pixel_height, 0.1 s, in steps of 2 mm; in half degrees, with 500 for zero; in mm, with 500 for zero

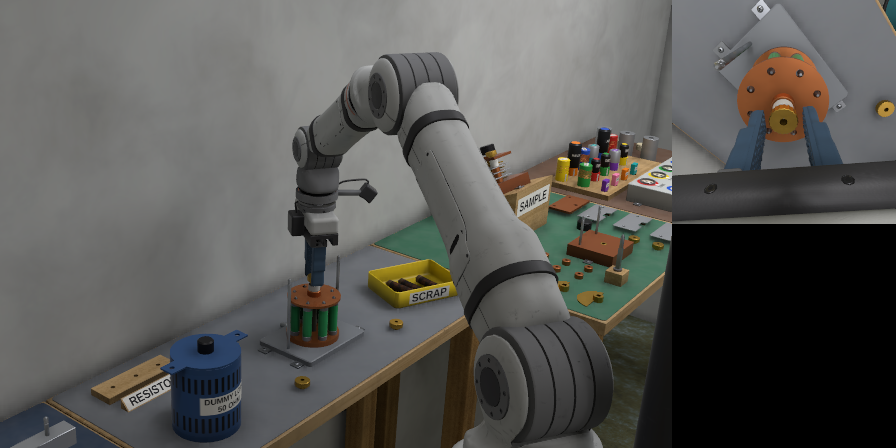R -11 675 1469, 0 100 0, 27 0 -96, 32. Camera 1603, 1 37 93, 100 -4 0

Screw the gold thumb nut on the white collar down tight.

R313273464500440500500
